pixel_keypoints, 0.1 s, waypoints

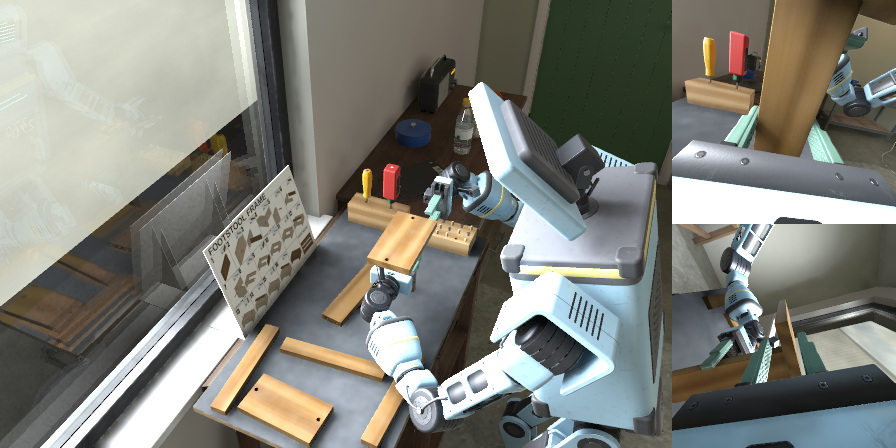R 247 -15 1576, -44 57 -69, -6 -78 -62, 38. L 194 88 1658, 45 -58 68, 89 26 -37, 64. Base. Camera 2078, -4 -78 -62

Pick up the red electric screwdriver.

R605439509594498519588460509 L552587500581551501557540499 B500500500
